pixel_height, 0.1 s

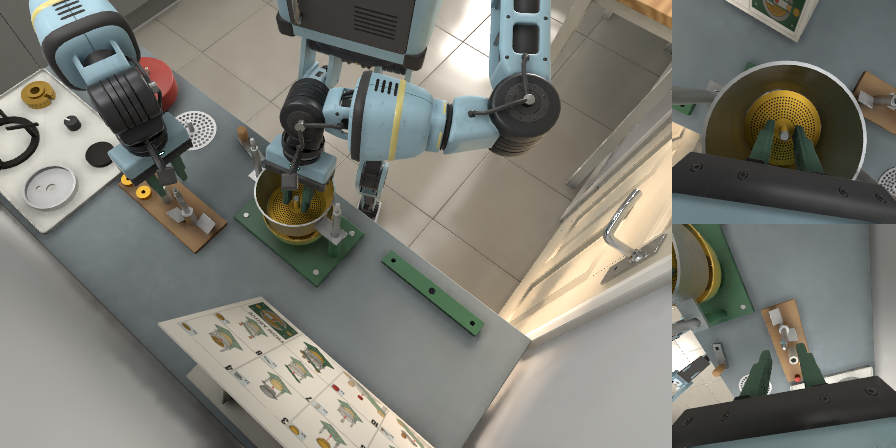R -266 710 417, 0 100 0, -70 0 -71, 35. L -50 768 413, -11 97 -24, -91 0 43, 26. Base. Camera 884, 3 90 43, 100 -3 0

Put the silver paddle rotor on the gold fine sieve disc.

R169180174 L296193134500500500500
